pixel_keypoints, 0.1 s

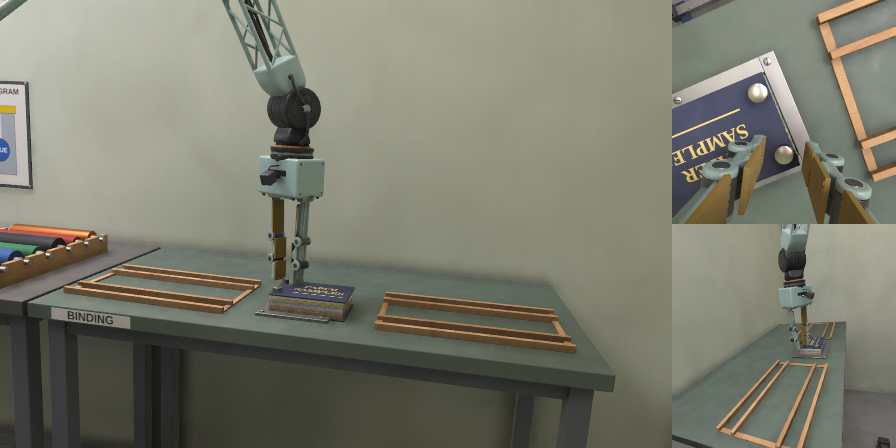R -103 99 1166, -5 98 17, -75 -15 65, 42. Base. Camera 369, 5 -98 -17

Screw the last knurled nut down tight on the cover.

R453480499461568499441560499 B500500500
